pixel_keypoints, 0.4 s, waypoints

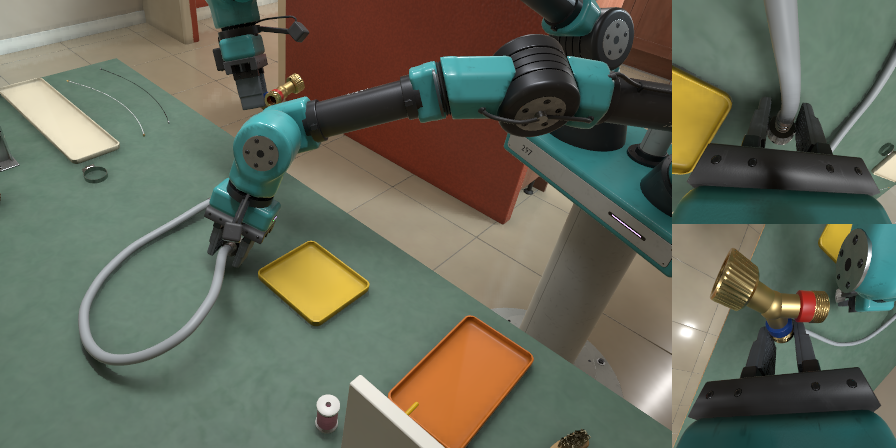R -138 -212 922, 18 93 33, -6 35 -94, 25. L -168 40 848, -38 81 45, -90 -44 3, 32. Camera 617, 6 -77 -64

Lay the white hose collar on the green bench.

R402204500420312487418315513 L416448508388539506399548507
